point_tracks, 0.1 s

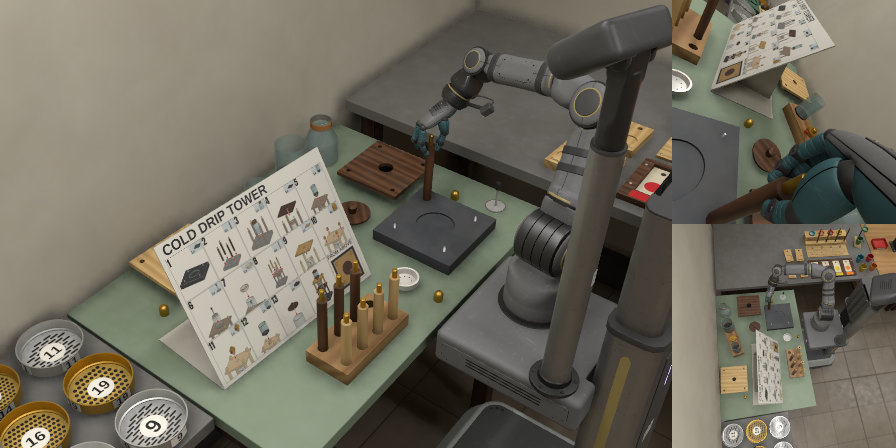R 210 -167 1885, 1 77 64, -97 15 -17, 12, tips 11 26 104, 21 51 105, 6 52 105. Base. Camera 1237, -1 -77 -63
0: (432.9, 101.0, 1.809)
1: (436.6, 146.7, 1.888)
2: (422.7, 148.7, 1.883)
3: (0.011, 0.026, 0.104)
4: (0.021, 0.051, 0.105)
5: (0.006, 0.052, 0.105)
base: (0.000, 0.000, 0.000)

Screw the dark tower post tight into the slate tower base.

0: (433.2, 100.5, 1.807)
1: (433.9, 148.1, 1.881)
2: (425.2, 146.4, 1.886)
3: (0.015, 0.045, 0.097)
4: (0.019, 0.042, 0.102)
5: (0.005, 0.045, 0.102)
